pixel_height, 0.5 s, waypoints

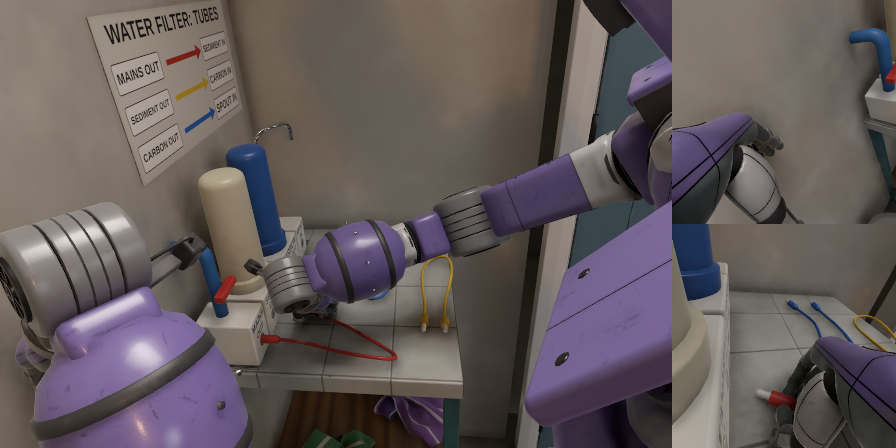R -109 559 673, -29 92 25, 66 0 75, 2, tips 18 34 106, 18 59 107, 6 44 72, -10 41 64. L -259 334 303, 0 100 0, 84 0 -54, 96, tips 15 12 123, 21 -106 124, 4 -106 125, -13 -107 122. Base. Camera 555, -5 48 88, 99 10 0

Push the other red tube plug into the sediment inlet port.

R311306025497480503498t501509496i502492496m500500494r500500495 L109397221
